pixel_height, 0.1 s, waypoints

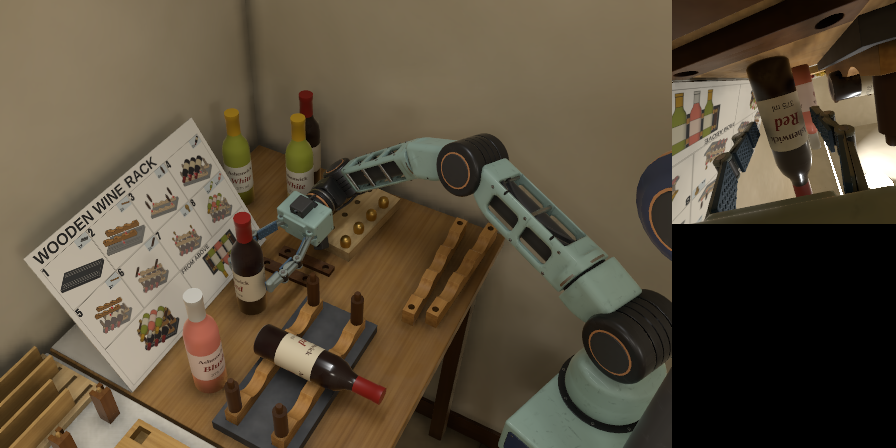R -146 983 865, -60 11 -80, 80 0 -60, 80. Base. Camera 1070, 0 71 71, 100 0 0

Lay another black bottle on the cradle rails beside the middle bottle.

R253270086500500500500 B500500500
